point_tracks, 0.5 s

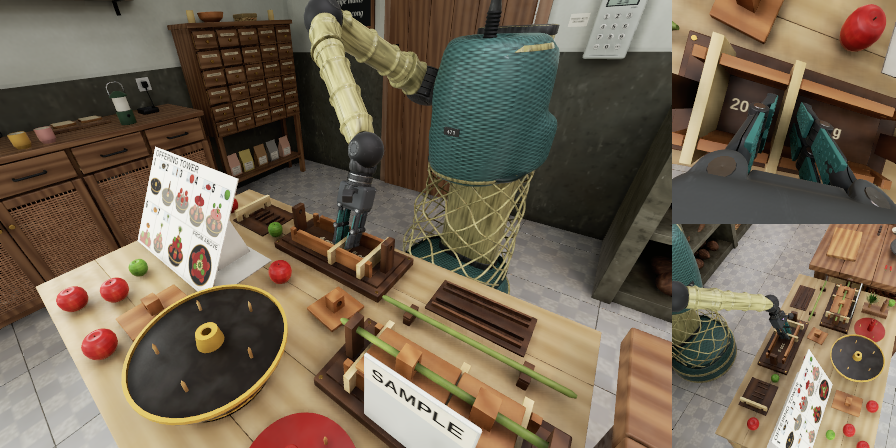R 29 38 812, -19 94 28, -77 -32 56, 28. Base. Camera 540, -5 -84 -54
0: (355.4, 193.4, 0.778)
1: (353.3, 240.7, 0.798)
2: (338.8, 234.4, 0.825)
base: (0.000, 0.000, 0.000)

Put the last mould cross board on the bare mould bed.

0: (344.1, 164.3, 0.770)
1: (342.2, 212.8, 0.791)
2: (328.0, 207.2, 0.818)
